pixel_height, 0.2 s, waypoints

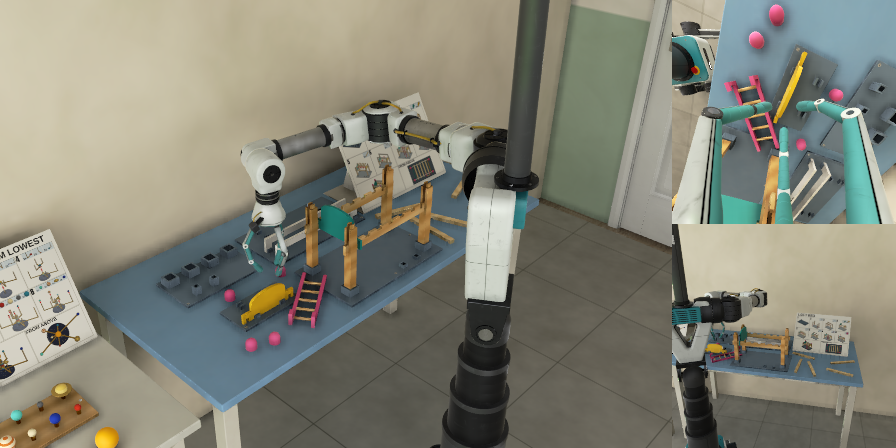R -168 1165 1695, 1 100 0, -62 1 78, 44, tips 0 -28 199, 25 14 200, -25 14 199. Base. Camera 1296, 0 52 85, 100 0 0

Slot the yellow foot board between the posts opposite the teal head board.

R266279098500487501501t500500500i500499500m499500500 B500500500
